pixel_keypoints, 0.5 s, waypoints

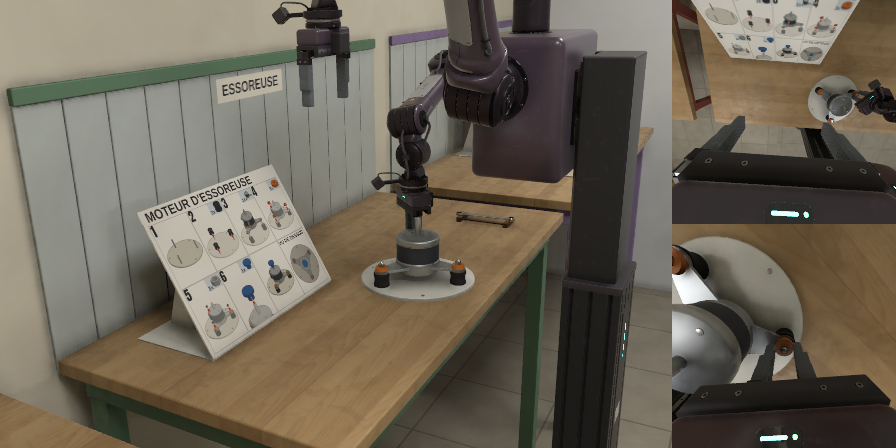R 187 34 1680, 4 95 31, -26 -29 92, 26. L -18 -237 1286, 4 95 31, 52 -28 81, 110. Base. Camera 619, -3 -95 -31

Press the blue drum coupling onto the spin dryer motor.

R575424512583503502569488522 L486207500507301500470315500 B500500500
